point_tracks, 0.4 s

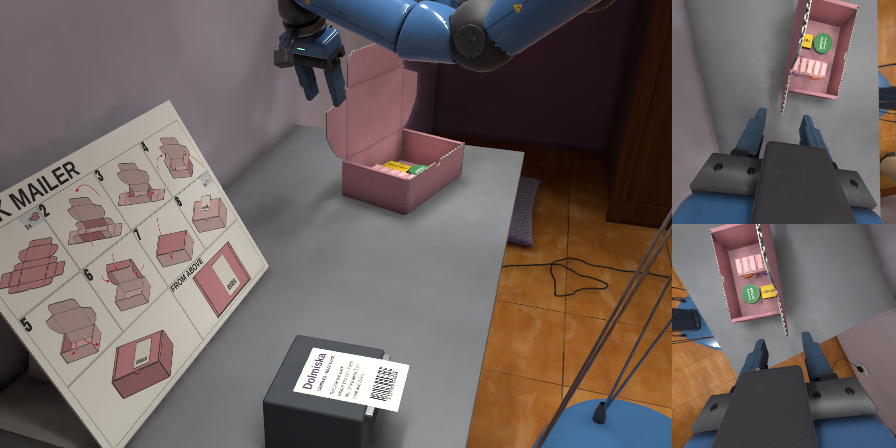R 182 -359 1416, -22 96 16, -81 -27 52, 50. L -19 -229 1170, 22 68 70, 81 28 -52, 49. Base. Camera 575, 1 -88 -47
0: (434.3, -3.3, 1.396)
1: (435.3, 56.4, 1.398)
2: (406.5, 51.8, 1.434)
10: (307.1, 32.8, 1.086)
11: (340.0, 96.3, 1.152)
12: (308.5, 89.4, 1.188)
base: (0.000, 0.000, 0.000)

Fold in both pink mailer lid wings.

0: (424.5, 14.0, 1.387)
1: (425.8, 74.3, 1.389)
2: (396.9, 69.2, 1.425)
10: (317.5, 48.1, 1.122)
11: (349.3, 108.4, 1.189)
12: (318.3, 101.8, 1.224)
